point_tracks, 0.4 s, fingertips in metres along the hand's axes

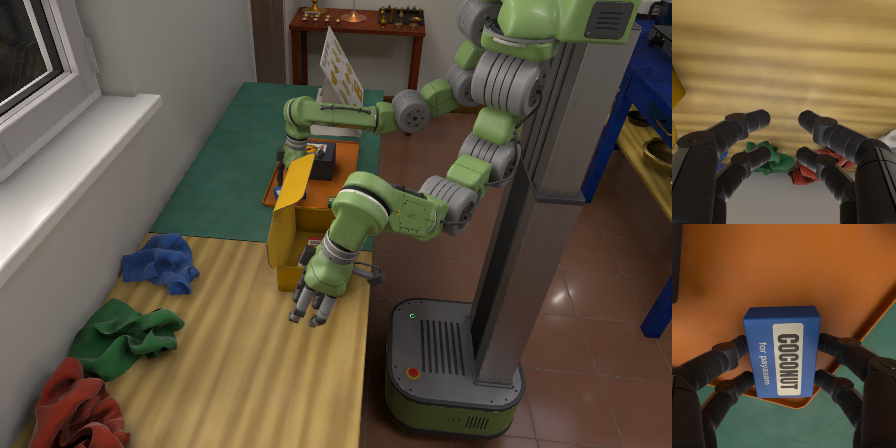R -140 -102 1491, -18 80 57, 33 59 -73, 53, tips 18 -35 147, 18 34 147, -18 34 147, -18 -35 147. L -52 147 866, -37 70 61, -11 62 -78, 23, tips 19 20 147, 18 -20 146, -18 -20 147, -18 20 146. Base. Camera 877, 2 -78 -62
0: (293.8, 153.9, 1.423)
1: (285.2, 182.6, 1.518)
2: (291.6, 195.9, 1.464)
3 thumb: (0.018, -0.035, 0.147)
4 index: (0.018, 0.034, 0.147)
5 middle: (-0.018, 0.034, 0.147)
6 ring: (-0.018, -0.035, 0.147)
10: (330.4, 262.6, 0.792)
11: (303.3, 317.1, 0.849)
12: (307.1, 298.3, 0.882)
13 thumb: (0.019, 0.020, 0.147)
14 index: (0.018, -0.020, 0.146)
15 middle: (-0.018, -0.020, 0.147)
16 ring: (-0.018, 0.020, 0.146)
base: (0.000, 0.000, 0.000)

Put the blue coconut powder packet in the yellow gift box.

0: (293.6, 148.6, 1.412)
1: (285.8, 179.3, 1.501)
2: (290.7, 189.5, 1.460)
3 thumb: (0.018, -0.026, 0.145)
4 index: (0.018, 0.020, 0.144)
5 middle: (-0.018, 0.020, 0.144)
6 ring: (-0.018, -0.019, 0.144)
10: (330.3, 262.6, 0.793)
11: (303.1, 317.2, 0.849)
12: (307.0, 298.3, 0.883)
14 index: (0.018, -0.020, 0.147)
16 ring: (-0.018, 0.020, 0.147)
